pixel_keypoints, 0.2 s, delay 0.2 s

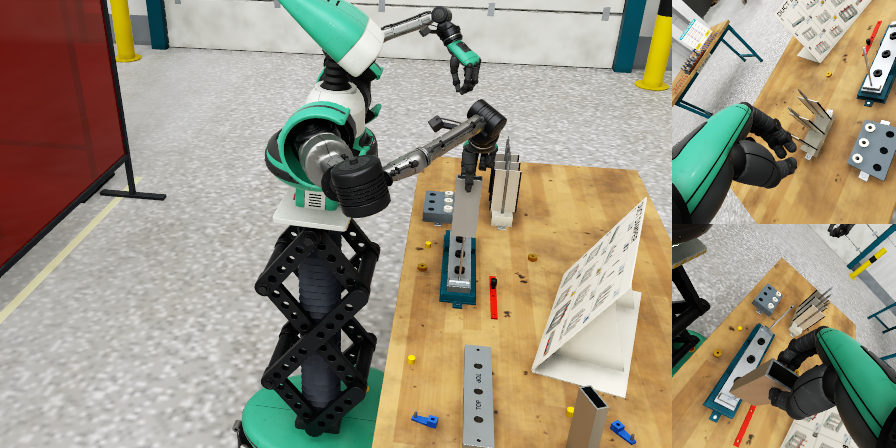R 304 -94 1602, -1 88 48, 16 -47 87, 19, tips 15 29 124, 24 64 125, 7 64 125, -10 43 55, -22 42 50. L 373 -403 2080, -1 88 48, -70 -35 62, 4, tips 15 -38 124, 24 -56 125, 6 -57 125, -10 -40 66, -21 -39 60. Base. Camera 1012, 0 -87 -49

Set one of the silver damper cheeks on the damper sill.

R632409524628483527627475519t502514496i499493498m500493497r500500500l500500500 L627237500621296499626297501t500500500i500499500m500500500r500500500l500500500 B500500500
